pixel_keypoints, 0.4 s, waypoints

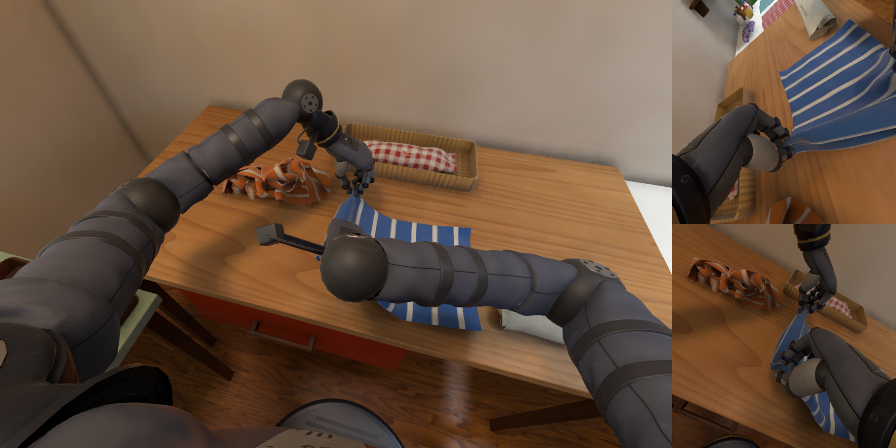R -16 66 532, -24 54 81, 25 -77 59, 1, tips 17 42 122, 20 59 125, 4 57 124, -13 54 122, -27 55 109. L 37 -79 659, -3 61 79, -100 -7 2, 0, tips 16 -41 123, 22 -57 125, 4 -56 125, -12 -51 122, -28 -54 110. Base. Head 15 52. Camera 1408, 0 -62 -79

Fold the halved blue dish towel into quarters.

R532495447504553458506542452t502520490i500485494m500494497r500499500l500500500 L534371463522439468529440469t503475488i498514494m500507497r500500500l500501500 B500500500
